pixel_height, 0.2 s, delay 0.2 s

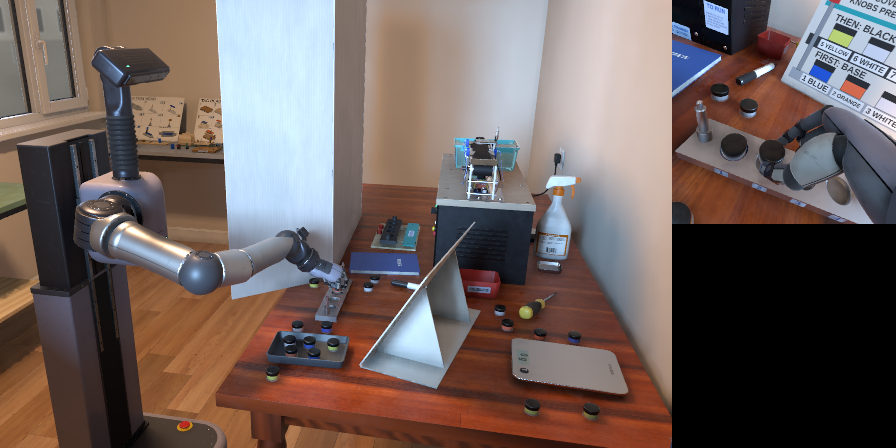R 9 639 1395, 18 85 50, 94 0 -33, 13, tips 13 22 104, 13 56 105, 6 38 53, -9 36 47. Base. Camera 676, 0 32 95, 100 -1 0

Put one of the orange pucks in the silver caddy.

R336289025500500500487t501513497i502487496m500500500r500500500 B500500500
